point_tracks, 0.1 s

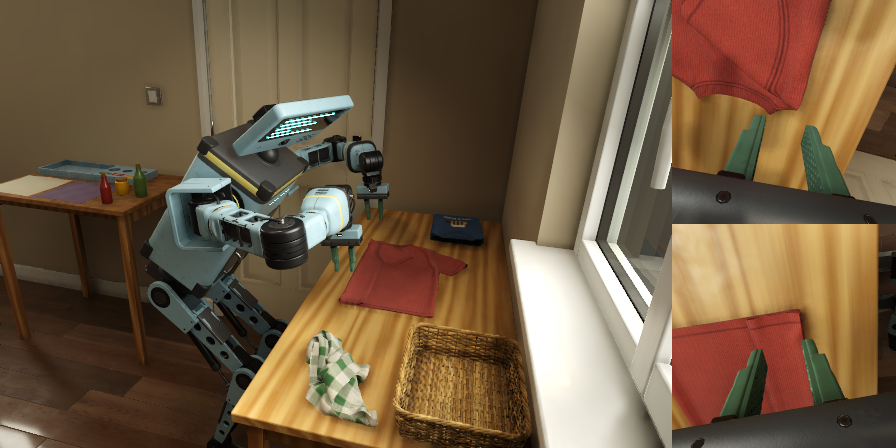R 25 122 1389, 10 94 33, -96 1 26, 34. L 143 -28 1788, 9 94 33, -96 -1 28, 35. Base. Camera 1508, 3 -93 -37
0: (339.7, 226.5, 1.350)
1: (352.9, 265.8, 1.382)
2: (334.7, 265.5, 1.396)
10: (371.6, 183.9, 1.749)
11: (366.5, 215.3, 1.796)
12: (381.0, 215.3, 1.781)
base: (0.000, 0.000, 0.000)

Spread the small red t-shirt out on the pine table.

0: (343.7, 224.5, 1.344)
1: (355.0, 264.3, 1.378)
2: (336.7, 263.3, 1.392)
10: (374.5, 182.3, 1.743)
11: (368.1, 213.5, 1.792)
12: (382.7, 214.0, 1.777)
